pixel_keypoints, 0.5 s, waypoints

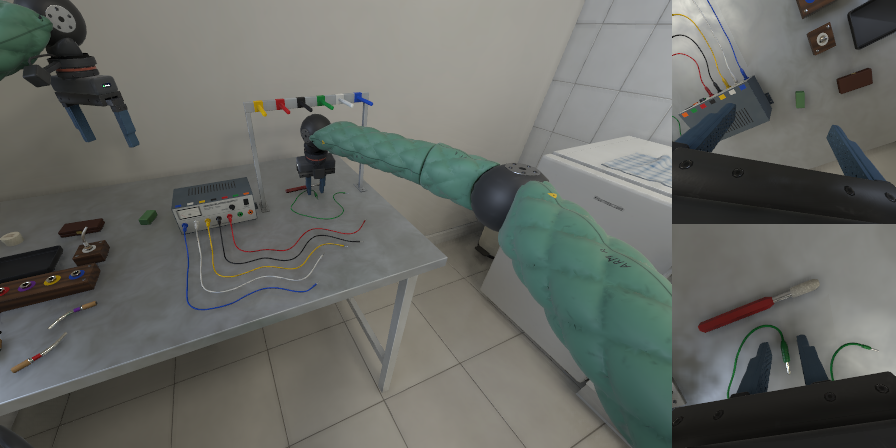R -68 -113 910, -7 69 72, 95 -18 26, 32. L -492 -187 601, 0 81 59, -97 -16 21, 110. Camera 465, 0 -81 -59

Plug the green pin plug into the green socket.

R478402507471450507486447506 L245279500
